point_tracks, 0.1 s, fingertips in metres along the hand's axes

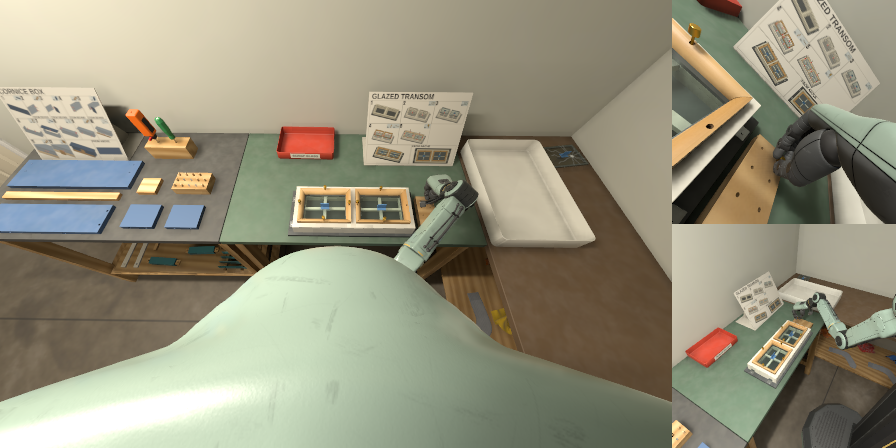R 391 -105 925, 17 40 90, -1 -91 41, 2, tips 19 45 148, 30 65 149, 8 68 149, -13 49 73. Base. Head 0 62. Camera 814, 0 -47 -88
0: (436.4, 181.1, 0.817)
1: (430.1, 200.0, 0.921)
2: (429.2, 195.4, 0.930)
3 thumb: (0.019, 0.045, 0.148)
4 index: (0.030, 0.065, 0.149)
5 middle: (0.008, 0.068, 0.149)
6 ring: (-0.013, 0.049, 0.073)
base: (0.000, 0.000, 0.000)
head: (0.001, 1.081)

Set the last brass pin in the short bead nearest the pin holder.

0: (437.9, 178.8, 0.806)
1: (431.3, 198.0, 0.910)
2: (430.4, 193.7, 0.918)
3 thumb: (0.020, 0.050, 0.147)
4 index: (0.030, 0.062, 0.148)
5 middle: (0.008, 0.064, 0.148)
6 ring: (-0.013, 0.050, 0.071)
